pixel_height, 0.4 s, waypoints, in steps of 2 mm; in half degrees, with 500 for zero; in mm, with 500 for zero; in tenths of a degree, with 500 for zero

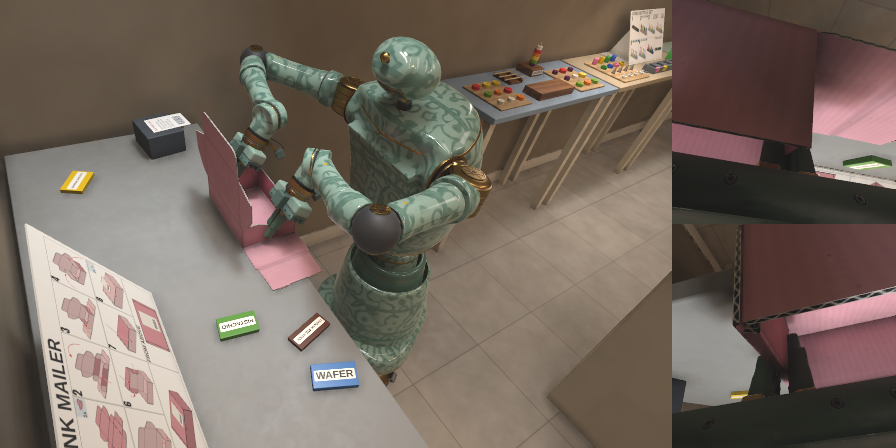R -200 731 946, -48 83 -30, 54 0 -84, 9. L -71 743 769, -50 81 -31, 54 1 -84, 2. Base. Camera 1636, 9 67 74, 99 -13 0

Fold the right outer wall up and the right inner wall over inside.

R228180451501501498498 L267232444500500500521 B500500500
